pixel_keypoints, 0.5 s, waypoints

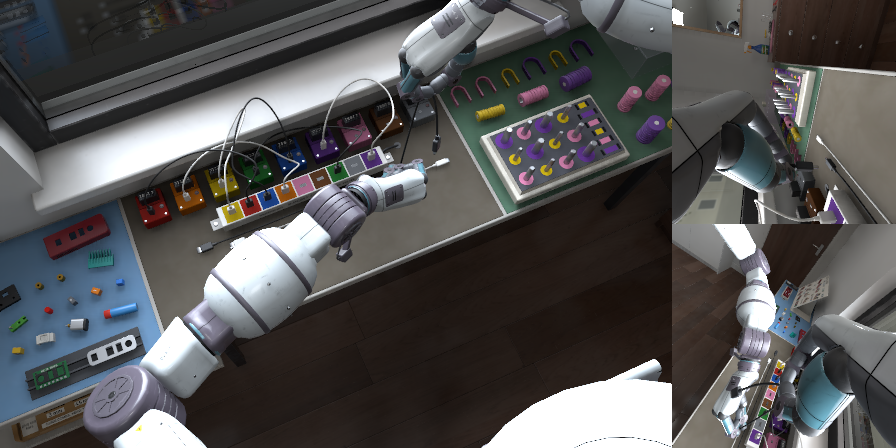R 142 -203 995, 1 36 93, -92 36 -13, 0, tips 25 49 134, 28 65 136, 9 56 78. L 127 -108 1305, 5 -45 89, -99 11 12, 0, tips 22 -47 154, 25 -67 156, 9 -54 89. Base. Camera 1299, 0 -37 -93

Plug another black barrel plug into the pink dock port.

R606203571593274563582278562t501511494i502489494m500500500 L566430471547396472560390473t500492498i501508498m500500496 B500500500
